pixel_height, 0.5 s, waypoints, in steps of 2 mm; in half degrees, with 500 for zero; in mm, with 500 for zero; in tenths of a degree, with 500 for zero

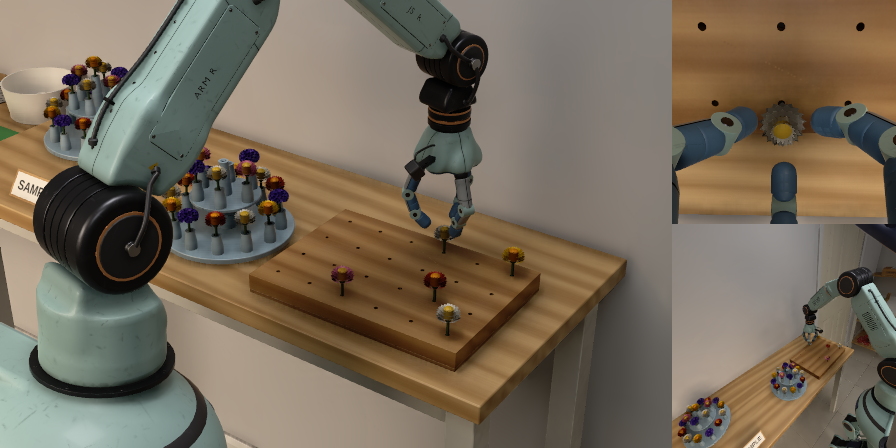R 152 779 1426, 0 100 0, -42 0 91, 39, tips 0 -28 147, 24 14 147, -24 14 146. Base. Camera 1713, 0 48 88, 100 1 0

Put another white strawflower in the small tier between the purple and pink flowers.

R444227459500500500475t500508500i494496500m506497500 B500500500
